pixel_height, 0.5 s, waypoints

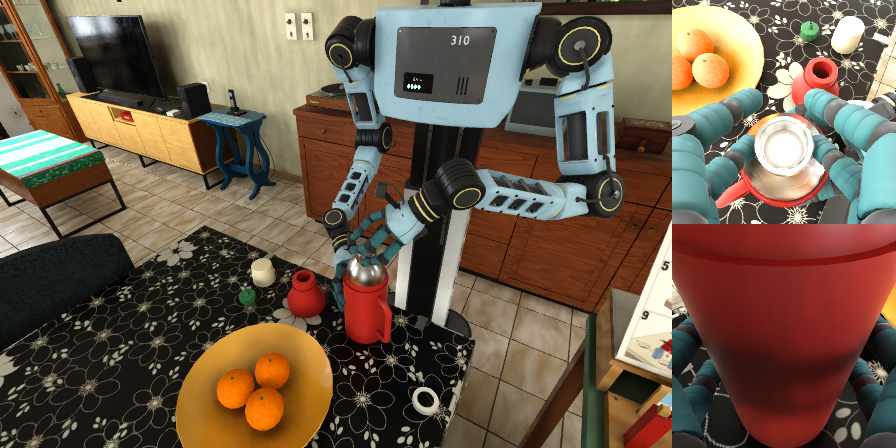R 40 584 538, 27 30 -91, -96 -1 -29, 89, tips 19 -52 132, 19 53 132, -19 52 132, -19 -52 132. L 35 426 524, -75 66 8, 10 0 100, 26, tips 19 21 131, 19 -21 131, -19 -25 132, -19 25 132. Base. Camera 677, -2 57 82, 100 4 0

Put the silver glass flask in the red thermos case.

R363296093499500500517t500489500i500510500m500510500r500490500 L361247251500500500541t500521500i500479500m500511493r500488493 B500500500
